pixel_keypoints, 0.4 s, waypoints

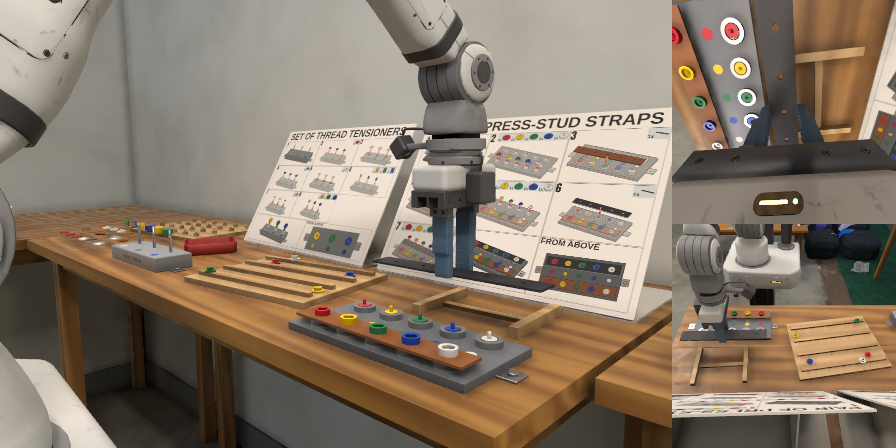R 144 49 647, 2 99 13, 72 -11 69, 33. Camera 212, -2 -99 -13

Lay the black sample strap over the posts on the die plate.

R584436450572595453596585448
